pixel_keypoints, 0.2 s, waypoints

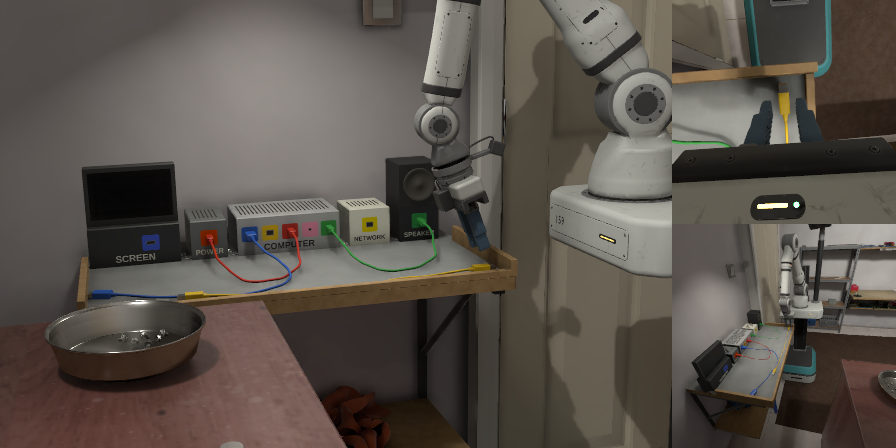R 252 30 1569, 36 91 22, 24 14 -96, 26. Base. Camera 442, -3 -97 -22

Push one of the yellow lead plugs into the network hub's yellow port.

R618438501635528501646534501 B500500500
